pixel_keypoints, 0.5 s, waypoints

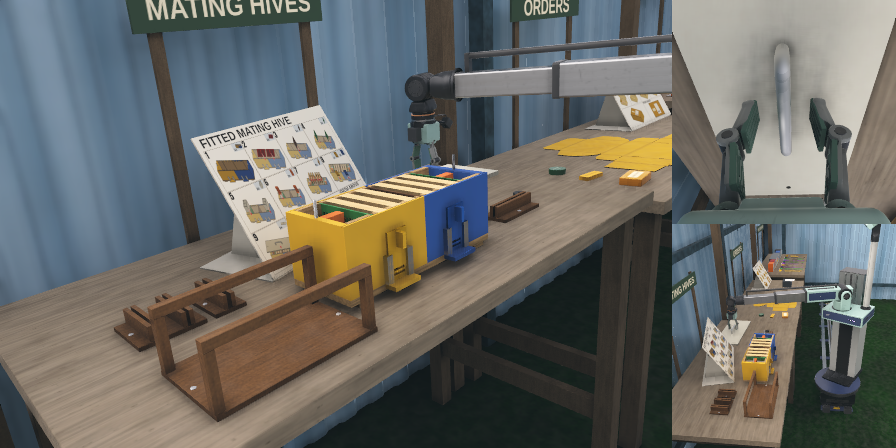R 246 -145 1529, 10 94 31, 64 18 -75, 50. Camera 408, -10 -95 -31

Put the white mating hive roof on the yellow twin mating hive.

R586356500585419488591420512
